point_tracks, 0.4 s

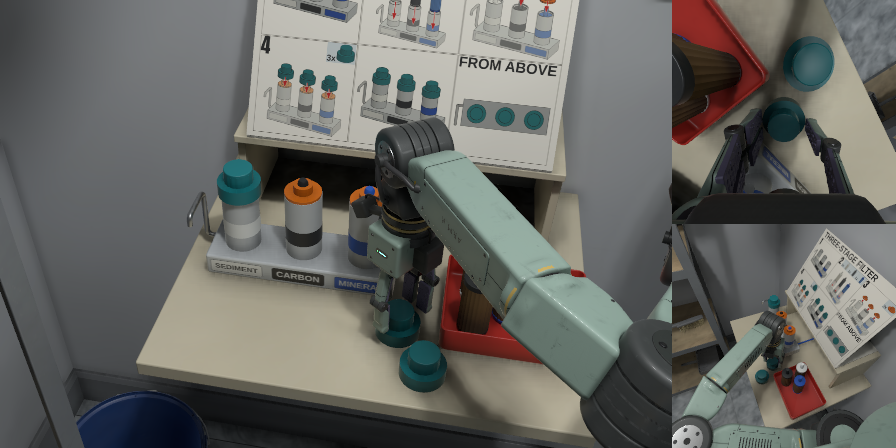R 83 108 1022, -1 76 65, -74 43 -52, 55. Base. Camera 791, 1 -76 -65
0: (405.3, 236.9, 0.944)
1: (418.3, 291.9, 1.041)
2: (378.4, 320.0, 1.002)
base: (0.000, 0.000, 0.000)

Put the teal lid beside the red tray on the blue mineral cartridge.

0: (405.0, 240.6, 0.948)
1: (417.9, 295.1, 1.045)
2: (378.2, 323.1, 1.006)
